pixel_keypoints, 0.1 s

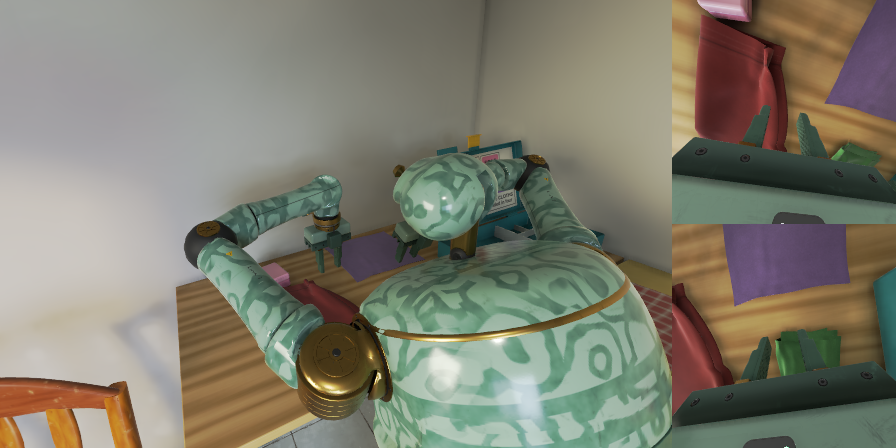R 189 82 877, -12 70 71, 88 -25 40, 38. L -18 109 870, 4 88 48, 87 -26 42, 38. Base. Camera 544, -8 -91 -40

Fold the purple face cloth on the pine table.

R578491541556539540573531539 L491501501502552506483562507 B500500500
